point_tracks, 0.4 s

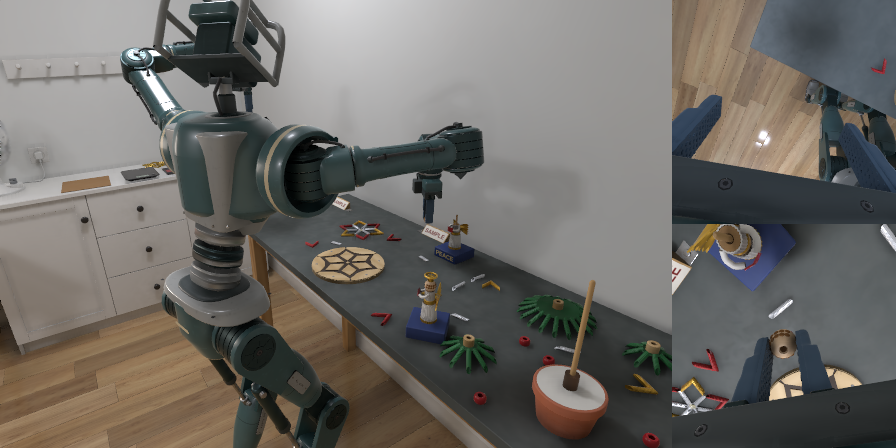R 265 -20 1234, 4 92 38, 2 38 -93, 23. L -327 -375 1444, 3 93 37, 71 24 -66, 110. Base. Camera 594, -3 -93 -37
0: (428.7, 175.8, 1.188)
1: (425.3, 213.3, 1.254)
2: (428.5, 218.7, 1.214)
10: (234.0, 74.5, 1.399)
11: (249.4, 113.5, 1.401)
12: (227.9, 110.7, 1.487)
base: (0.000, 0.000, 0.000)

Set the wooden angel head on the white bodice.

0: (451.5, 155.8, 1.184)
1: (451.6, 195.2, 1.242)
2: (445.9, 198.6, 1.216)
10: (234.0, 74.5, 1.399)
11: (249.4, 113.4, 1.401)
12: (227.9, 110.7, 1.487)
